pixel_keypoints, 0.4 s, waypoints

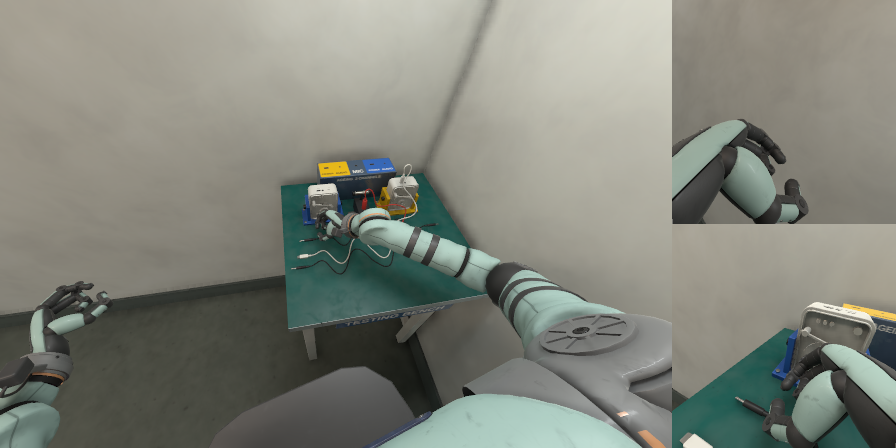R -54 24 697, -64 55 53, -24 -80 54, 6, tips 15 26 90, 15 52 91, 5 36 62. L -418 113 427, 39 -56 73, 91 36 -20, 12, tips 14 -22 91, 15 -56 92, 5 -36 62. Base. Head -21 45. Camera 1387, 4 -64 -77

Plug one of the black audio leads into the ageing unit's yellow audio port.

R512478513483517505482511500t500500500i500500500m500500501 L173690499t500500500i499499500m500500501 B500500500 E503500
